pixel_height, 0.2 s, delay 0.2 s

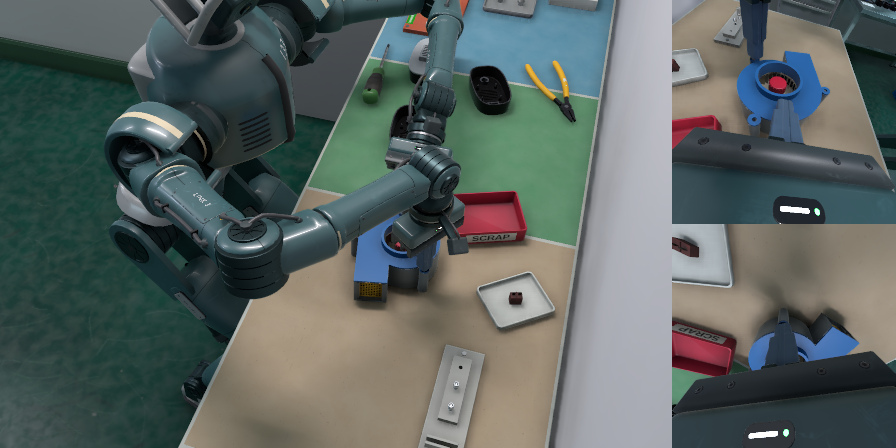R 125 988 772, 0 100 0, -79 1 -61, 0. L 101 992 890, -28 46 -84, -95 1 32, 0. Base. Camera 1062, -2 76 65, 100 2 0

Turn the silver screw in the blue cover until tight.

R424262073500501500501 L405209071
